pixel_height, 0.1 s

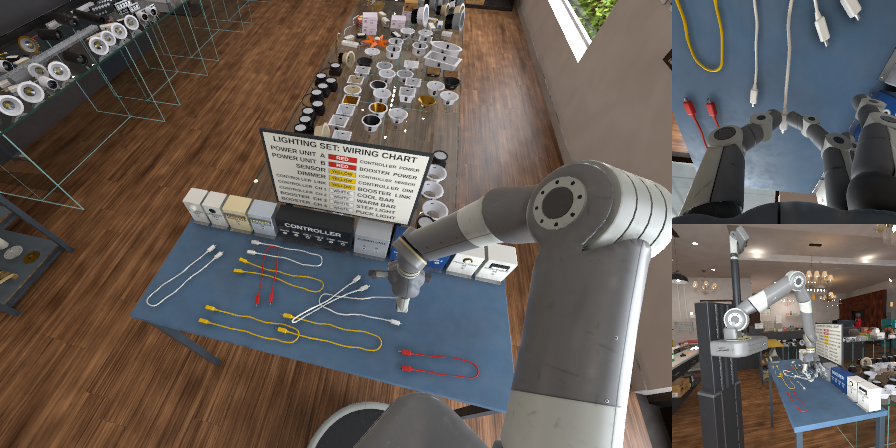R 198 886 367, 5 100 -1, 12 1 99, 5, tips 0 -15 175, 30 97 175, 0 13 177, -30 97 175. Base. Head 48 54. Camera 968, 0 81 59, 100 0 0

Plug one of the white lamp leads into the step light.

R409292105505478500495t500521489i500498501m500467482r500497501 B500500500
